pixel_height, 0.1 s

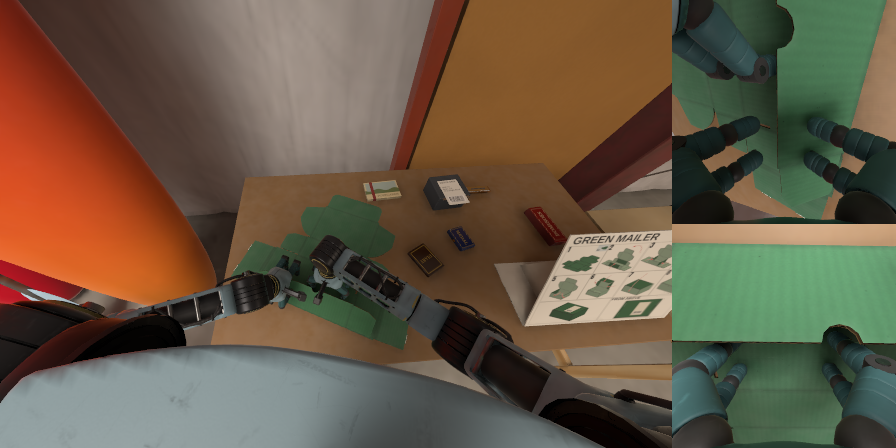R -16 685 221, 0 100 0, -94 0 35, 82, tips 19 -48 131, 19 50 131, -19 49 131, -19 -48 131. L -138 658 228, 17 88 44, -32 47 -82, 38, tips 19 27 111, 19 -28 112, -19 -28 112, -19 27 111. Base. Head 10 57. Camera 701, 0 84 55, 100 0 0

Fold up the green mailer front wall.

R331285004499499500496t500501500i500497501m500498501r500501501 L289278040499500501501t500501500i500500499m500500499r500500501 B500500500
